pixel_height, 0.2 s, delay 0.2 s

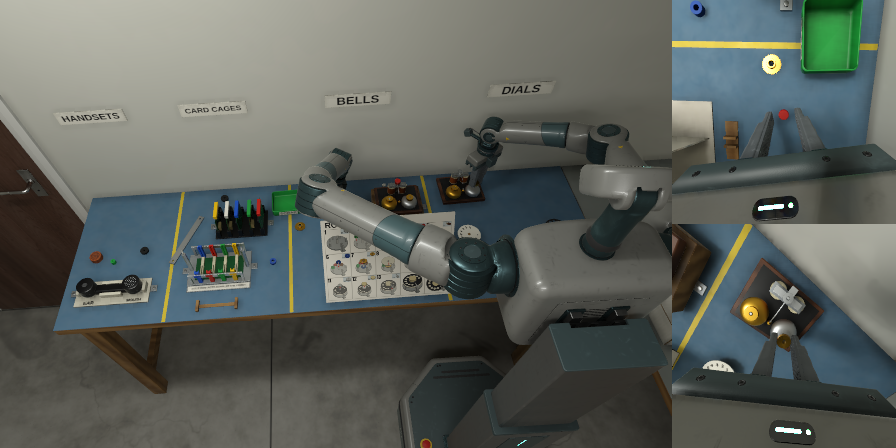R 497 1339 1140, 1 100 0, 82 -1 57, 25. L -66 1372 1037, -21 98 -5, -24 0 97, 40. Base. Camera 1421, -2 81 58, 100 2 0

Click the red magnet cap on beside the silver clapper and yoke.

R475181081500500500475 L326210046 B500500500
